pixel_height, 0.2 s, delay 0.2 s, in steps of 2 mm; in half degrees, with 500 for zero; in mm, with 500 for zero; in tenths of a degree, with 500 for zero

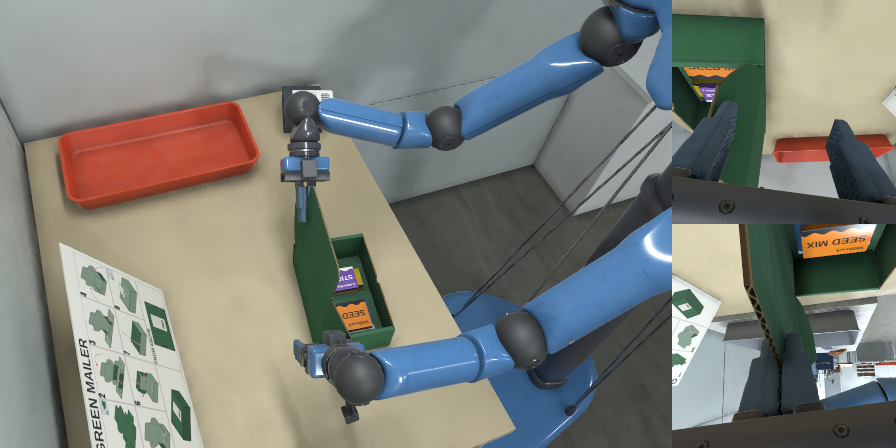R 22 992 755, 8 61 -79, 97 12 19, 7. L 58 1026 479, -22 78 58, -97 -14 -18, 75. Base. Camera 1996, 7 80 60, 100 -8 0

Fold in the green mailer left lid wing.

R305216502500501500493 L325328483500500500501 B500500500
